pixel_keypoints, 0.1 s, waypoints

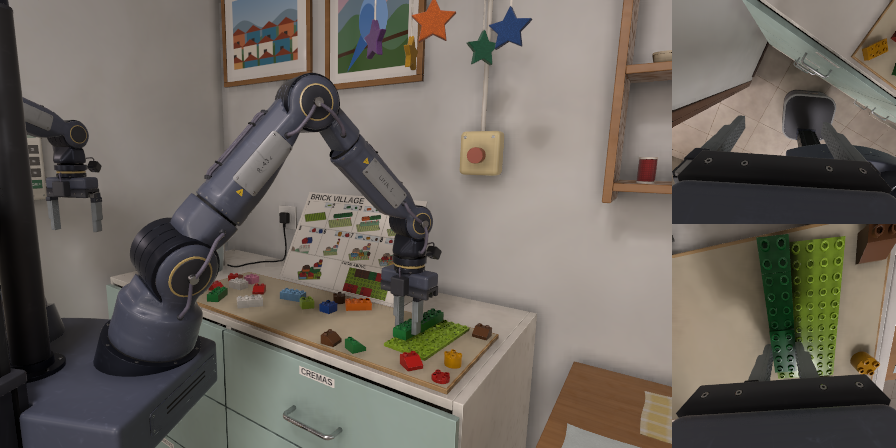R 151 214 910, 0 99 17, 74 11 -66, 30. L -647 5 1077, -1 99 17, 98 4 -21, 110. Base. Camera 400, 0 -99 -17

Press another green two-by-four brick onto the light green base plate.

R571575502565656492573659513 L237429500264503500220500500 B500500501
